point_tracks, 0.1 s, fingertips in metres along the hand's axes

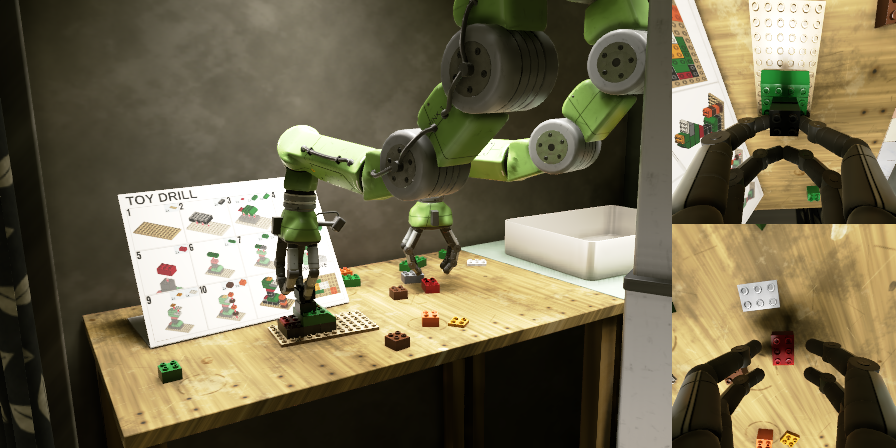R 212 95 1364, 4 98 20, 100 -5 5, 48, tips 19 -32 146, 18 32 147, -18 31 146, -18 -32 146. L -77 120 1124, -7 99 15, 37 17 -92, 25, tips 18 21 146, 18 -20 146, -18 -6 141, -18 5 142. Base. Camera 427, -4 -98 -20
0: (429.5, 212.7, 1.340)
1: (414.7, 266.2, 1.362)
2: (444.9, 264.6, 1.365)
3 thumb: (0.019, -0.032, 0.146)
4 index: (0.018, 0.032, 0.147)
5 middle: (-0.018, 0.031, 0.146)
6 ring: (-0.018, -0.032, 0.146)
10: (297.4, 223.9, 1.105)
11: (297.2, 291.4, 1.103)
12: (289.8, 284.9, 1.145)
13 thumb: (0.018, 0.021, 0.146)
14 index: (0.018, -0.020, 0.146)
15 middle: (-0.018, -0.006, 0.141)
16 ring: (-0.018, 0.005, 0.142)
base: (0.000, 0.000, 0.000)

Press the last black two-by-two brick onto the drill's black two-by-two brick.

0: (429.5, 212.7, 1.340)
1: (414.7, 266.2, 1.362)
2: (444.8, 264.6, 1.366)
5 middle: (-0.018, 0.032, 0.146)
6 ring: (-0.018, -0.031, 0.146)
10: (297.5, 224.7, 1.106)
11: (296.1, 291.0, 1.111)
12: (291.1, 286.6, 1.138)
13 thumb: (0.018, -0.005, 0.134)
14 index: (0.018, 0.017, 0.127)
15 middle: (-0.018, 0.013, 0.130)
16 ring: (-0.018, -0.015, 0.130)
